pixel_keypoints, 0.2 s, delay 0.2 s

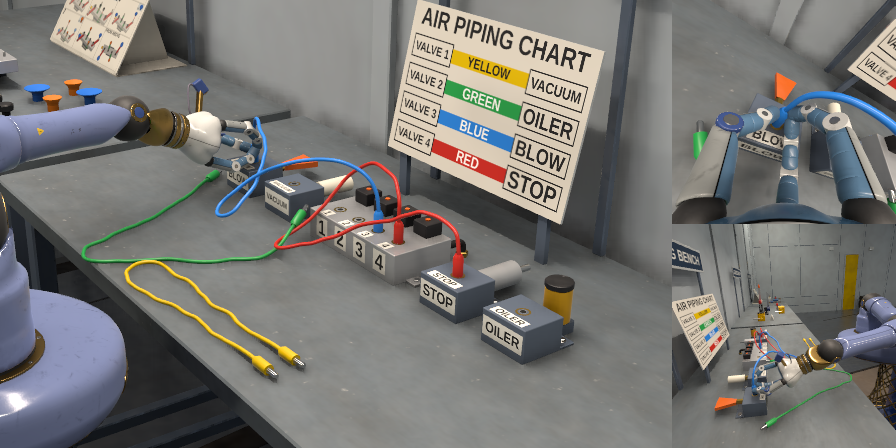R -150 -130 1908, 74 16 65, 57 37 -74, 9, tips 0 -14 146, 12 6 144, 3 9 141. Base. Camera 714, 1 -92 -40

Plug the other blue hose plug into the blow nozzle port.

R358363499406380504421394494t500533477i465480468m522477472 B500500500
